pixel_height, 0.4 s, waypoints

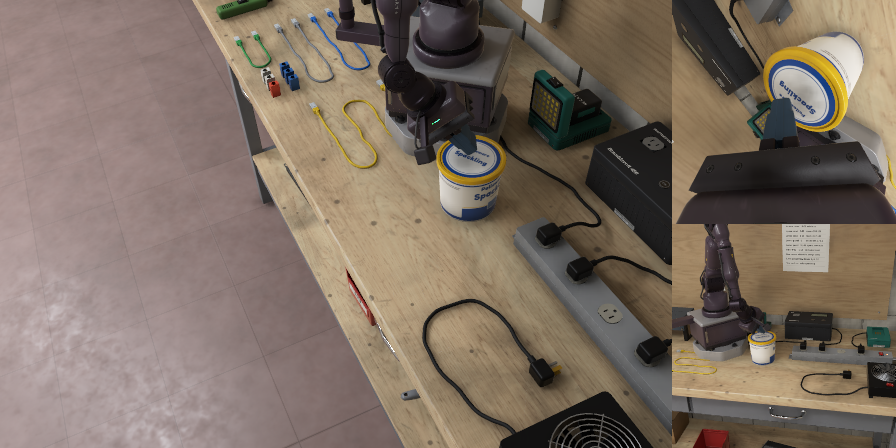R 149 762 854, 62 78 -4, -78 62 5, 0. Camera 908, -7 74 67, 100 9 0

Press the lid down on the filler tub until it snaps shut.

R471146134501500507500
